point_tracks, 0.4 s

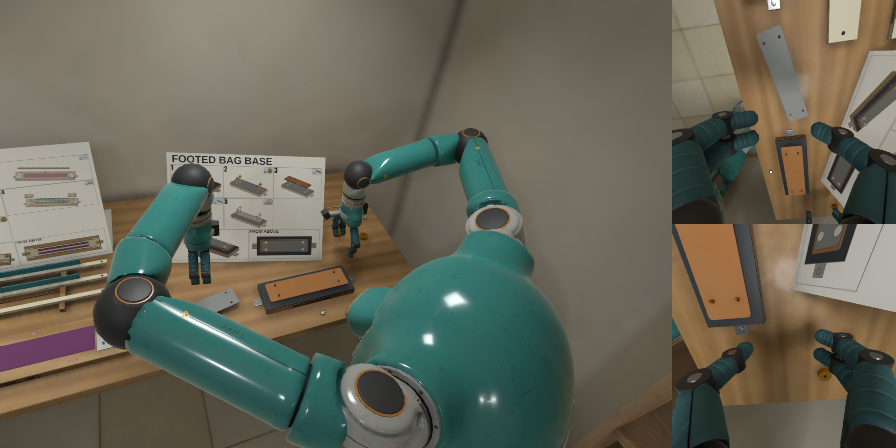R 26 51 1181, -12 73 67, -36 -66 66, 68, tips 0 -43 146, 12 42 146, -12 41 147. L -297 96 920, -14 74 66, -22 -67 71, 53, tips 0 37 135, 12 -33 132, -12 -33 132. Base. Camera 1700, 14 -74 -66
0: (350.4, 208.9, 1.101)
1: (350.1, 251.6, 1.152)
2: (338.5, 230.4, 1.210)
3: (0.000, -0.043, 0.146)
4: (0.012, 0.042, 0.146)
5: (-0.012, 0.041, 0.147)
10: (196.7, 226.9, 0.840)
11: (201.3, 254.4, 0.946)
12: (200.9, 279.0, 0.894)
13: (0.000, 0.037, 0.135)
14: (0.012, -0.033, 0.132)
15: (-0.012, -0.033, 0.132)
base: (0.000, 0.000, 0.000)

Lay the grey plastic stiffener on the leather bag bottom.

0: (361.3, 188.1, 1.173)
1: (360.4, 229.2, 1.224)
2: (348.9, 210.0, 1.283)
3: (0.000, -0.044, 0.146)
5: (-0.012, 0.042, 0.147)
10: (184.3, 253.5, 0.873)
11: (185.7, 278.0, 0.974)
12: (194.4, 300.9, 0.931)
13: (0.000, 0.035, 0.133)
14: (0.012, -0.034, 0.133)
15: (-0.012, -0.034, 0.133)
